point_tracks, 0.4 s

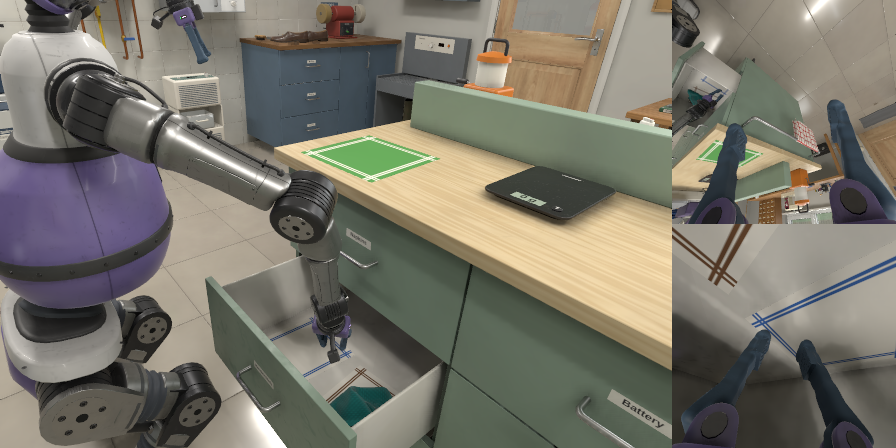R -7 306 1111, 4 61 79, -98 -12 14, 34. L -369 -469 1193, 31 81 51, -19 -47 86, 100. Camera 1222, 3 -88 -47
0: (330.0, 321.0, 1.016)
1: (342.6, 342.4, 1.107)
2: (322.2, 339.1, 1.115)
10: (181.4, 9.0, 1.132)
11: (204.1, 51.9, 1.244)
12: (200.8, 57.5, 1.141)

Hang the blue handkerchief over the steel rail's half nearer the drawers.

0: (336.6, 329.8, 1.034)
1: (346.3, 348.6, 1.128)
2: (330.2, 346.4, 1.133)
10: (181.3, 9.1, 1.132)
11: (204.0, 52.0, 1.244)
12: (200.8, 57.6, 1.141)
